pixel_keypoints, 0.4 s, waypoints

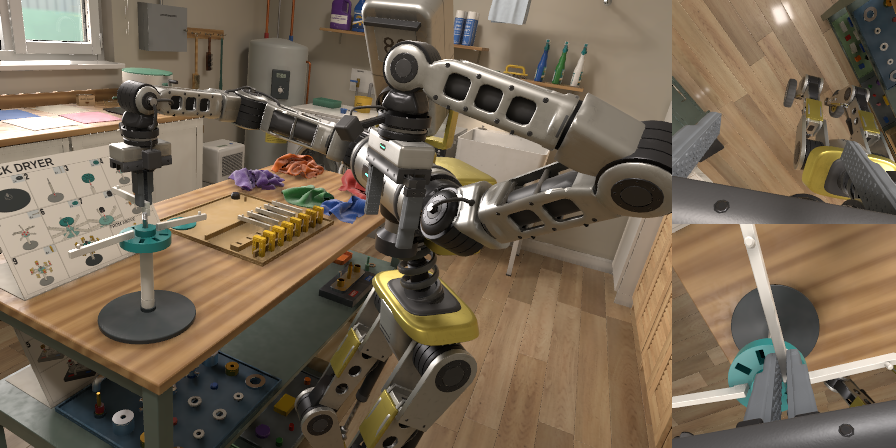R -403 -51 1017, -11 92 37, 58 -24 77, 7. L 72 -3 684, -11 92 37, -29 -39 88, 110. Base. Camera 631, 11 -92 -37

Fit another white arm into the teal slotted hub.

R295378471292466475302463470 L564370500534471500569524500
